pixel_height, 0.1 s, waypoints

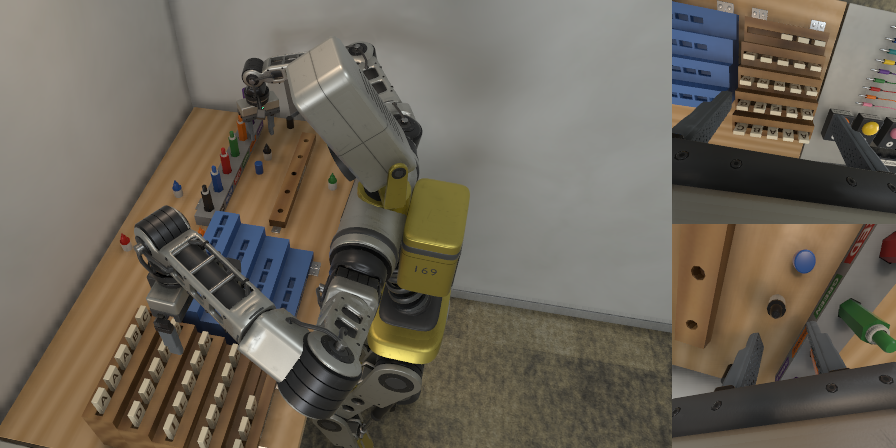R -220 1068 1323, -1 100 2, -90 0 -44, 50. L -238 798 513, 0 100 0, -26 0 -97, 110. Base. Camera 1159, 0 74 67, 100 0 0

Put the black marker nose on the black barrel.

R264137077498496499500 L191315361 B500500500
